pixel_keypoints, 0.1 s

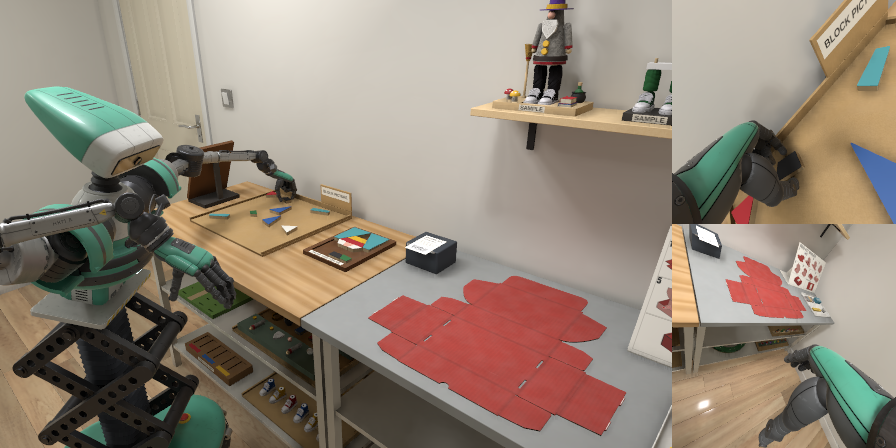R -268 144 959, 3 92 39, 100 0 -8, 96, tips 15 -12 123, 21 106 124, 4 106 125, -13 107 122, -28 104 102. L -212 -112 2064, 2 92 40, -87 21 -45, 23, tips 15 -20 124, 15 -74 125, 7 -43 74, -10 -40 66, -22 -39 59. Base. Camera 725, -3 -92 -39

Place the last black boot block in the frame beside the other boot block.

R357525500 L448420500446460501454458499t500495500i500505500m499500500l501500499 B500500500
